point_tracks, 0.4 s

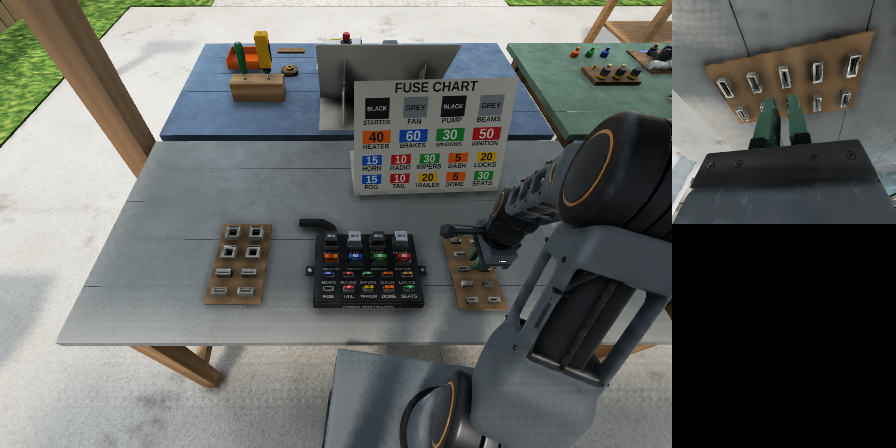R 329 85 734, -1 58 81, 0 -81 58, 14. Base. Head 8 54. Camera 703, 0 -59 -81
0: (501.2, 230.5, 0.637)
1: (480.8, 266.6, 0.725)
2: (476.9, 253.7, 0.744)
base: (0.000, 0.000, 0.000)
head: (0.139, 0.939)

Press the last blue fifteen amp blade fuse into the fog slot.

0: (511.0, 231.4, 0.650)
1: (490.3, 266.8, 0.738)
2: (486.3, 254.1, 0.758)
head: (0.137, 0.939)
